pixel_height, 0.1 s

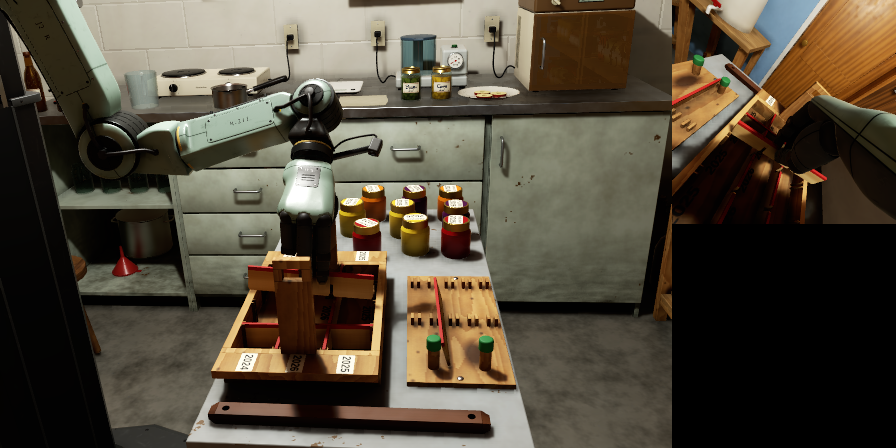R -52 426 849, -8 99 -8, -10 -9 -99, 0, tips 19 48 148, 31 65 150, 8 65 149, -13 52 67. Base. Camera 531, -2 38 92, 100 5 0

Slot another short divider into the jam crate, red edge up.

R316271102500499499501t502522491i497488495m499489495r500500500 B500500500
